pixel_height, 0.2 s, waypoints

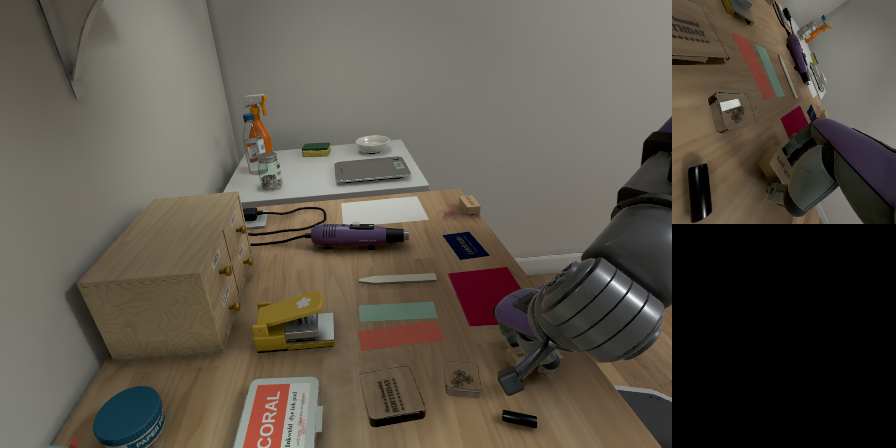R 223 422 385, 35 93 12, -27 -2 96, 28, tips 16 24 122, 21 67 123, 4 66 123, -13 64 120, -28 65 108. Camera 443, -4 47 88, 100 9 0

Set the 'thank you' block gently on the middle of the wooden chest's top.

R532344038500500500485t501516496i500490498m500494498r501496499l500497500
